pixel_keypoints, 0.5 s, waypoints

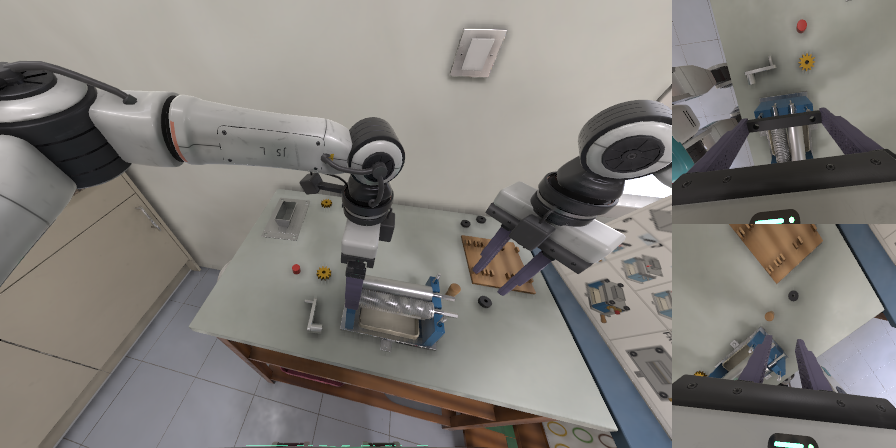R 287 96 409, 0 69 72, 50 63 -60, 40. L 42 97 446, 0 70 72, 20 -70 68, 119. Base. Head 0 46. Camera 537, 0 -70 -72

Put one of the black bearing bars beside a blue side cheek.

R697512499 L523513510522536501514618518 B500500500 E499500
